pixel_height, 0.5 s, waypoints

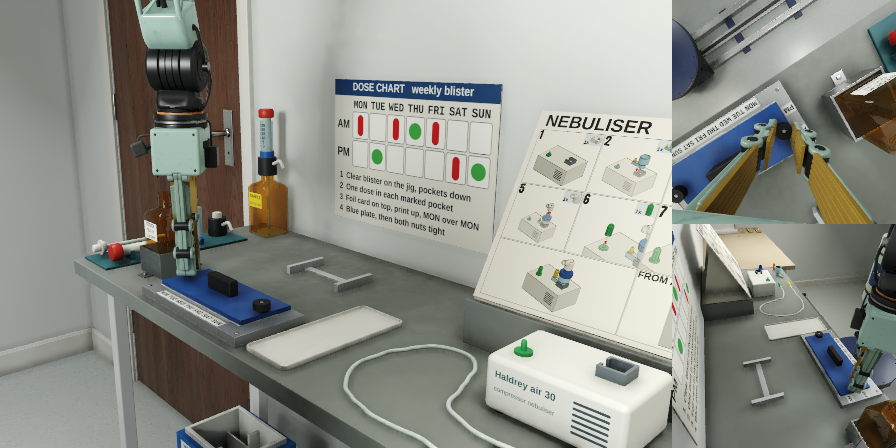R -266 348 1115, -1 100 1, -4 -1 100, 26. Camera 408, 0 24 97, 100 0 0

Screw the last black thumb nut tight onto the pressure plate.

R187259059500594501496
